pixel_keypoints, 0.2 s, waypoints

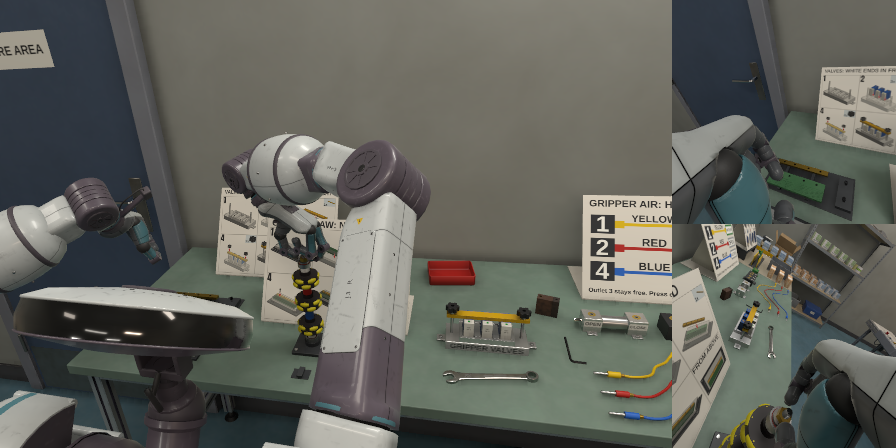R -80 88 1131, 7 91 41, 89 14 -45, 11, tips 23 36 133, 26 81 135, 9 54 88. L -445 79 1160, 38 76 53, 47 34 -82, 15, tips 24 -33 133, 26 -83 136, 9 -54 93. Base. Camera 798, -6 -91 -41

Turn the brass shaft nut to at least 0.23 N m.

R462484499463552494473551506t501500500i499499500m500500503 L292491500323551498320541503t500501500i500500500m500500499 B500500500
